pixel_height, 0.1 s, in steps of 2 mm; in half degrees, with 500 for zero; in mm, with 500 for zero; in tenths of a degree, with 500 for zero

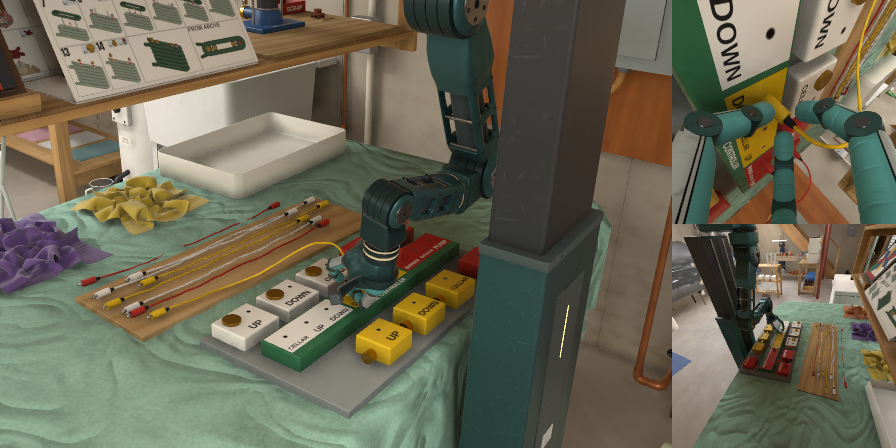R 38 677 1234, -29 65 70, -23 -76 60, 22, tips 0 -18 152, 17 10 153, -17 10 153. Base. Camera 1549, 1 42 91, 100 -2 0

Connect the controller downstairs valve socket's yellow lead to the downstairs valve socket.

R346273451496502509499t500500500i499499500m501499500
